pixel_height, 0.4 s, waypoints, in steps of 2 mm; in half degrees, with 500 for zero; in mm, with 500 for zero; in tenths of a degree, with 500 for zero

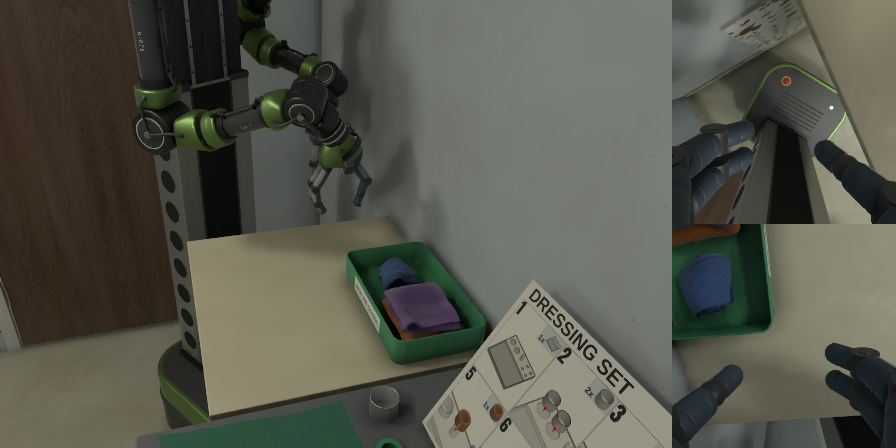R 20 556 1044, 1 100 0, -96 0 -29, 63, tips 0 -41 146, 12 40 147, -12 40 147. L -26 628 1355, 0 100 0, -29 0 -96, 46, tips 0 32 146, 12 -31 146, -12 -31 147. Base. Camera 1564, 1 50 86, 100 -2 0

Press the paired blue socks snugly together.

R339202503500500501501t500500500i500500500m500500500 L320170468500500500501t500500500i500500500m500500500 B500500500
